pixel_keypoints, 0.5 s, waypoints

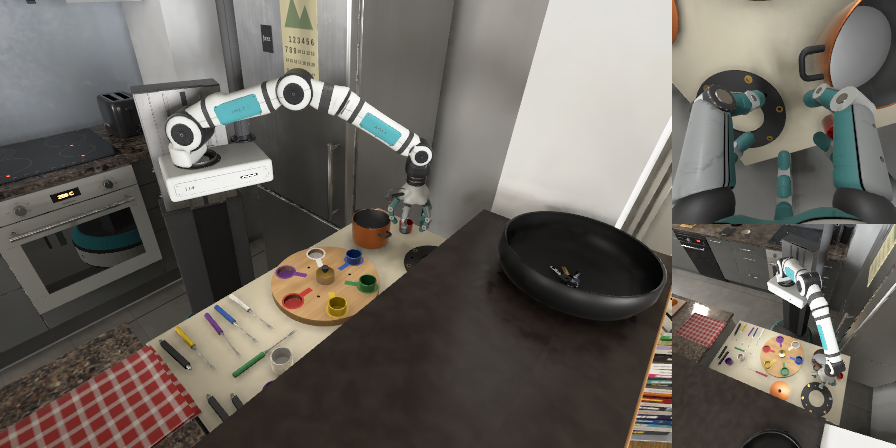R 252 -7 1238, -1 84 55, 51 -47 72, 80, tips 0 -48 147, 46 -15 146, 28 39 146, -28 39 146, -46 -15 146. Base. Camera 809, 0 -83 -55

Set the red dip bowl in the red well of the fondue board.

R575439611569492603572470608t500500500i500500500m500500500r500500500l500500500
